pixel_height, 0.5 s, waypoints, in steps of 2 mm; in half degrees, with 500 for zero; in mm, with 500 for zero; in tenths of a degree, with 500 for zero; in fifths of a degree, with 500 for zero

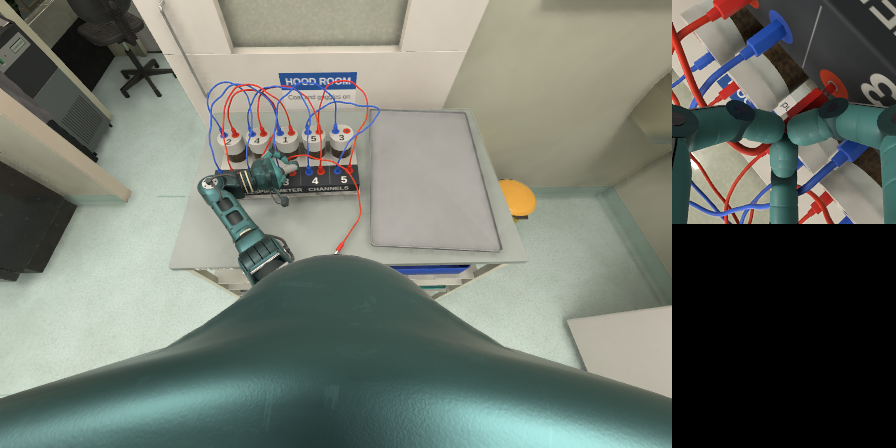R -142 607 522, 47 46 76, -86 43 27, 4, tips 0 -9 138, 10 6 134, -8 5 138. Base. Head 0 63. Camera 1563, 0 89 46, 100 0 0

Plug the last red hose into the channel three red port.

R290166470484499509496t500506496i500500500m507496495 B500500500 E501500
